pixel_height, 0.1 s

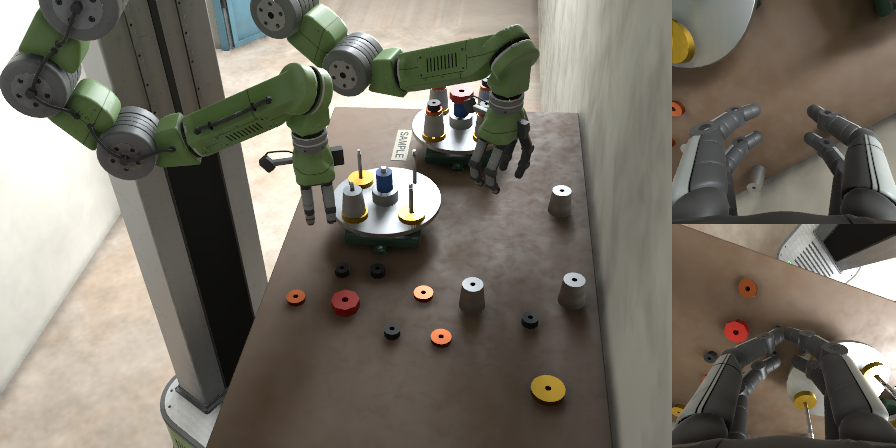R -99 824 1057, 0 100 -1, -13 1 99, 0, tips 18 -6 147, 18 7 148, -18 16 147, -18 -12 147. L 240 835 1153, -2 100 0, 75 1 66, 51, tips 19 33 147, 18 -34 147, -18 -34 147, -18 33 147. Base. Camera 960, -5 63 78, 100 8 0

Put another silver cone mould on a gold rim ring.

R336183169501500500501t500502499i500497499m500495500r500505500 L530177102500485498499i500499500m500499500r500500500 B500500500
